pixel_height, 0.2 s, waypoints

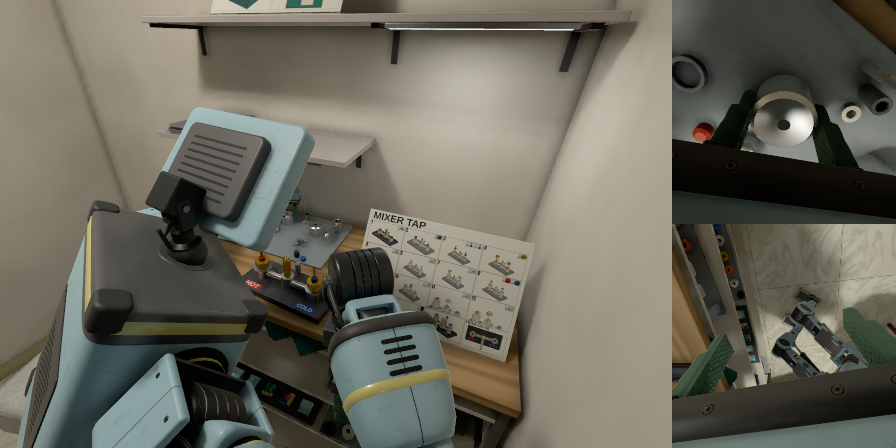R 33 470 313, 0 100 0, -30 0 -95, 110. L -195 652 1163, 0 100 0, 100 0 -9, 54. Base. Camera 687, 1 51 86, 100 -1 0

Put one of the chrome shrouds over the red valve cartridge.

R352377217 L286210063500500499496 B500500500
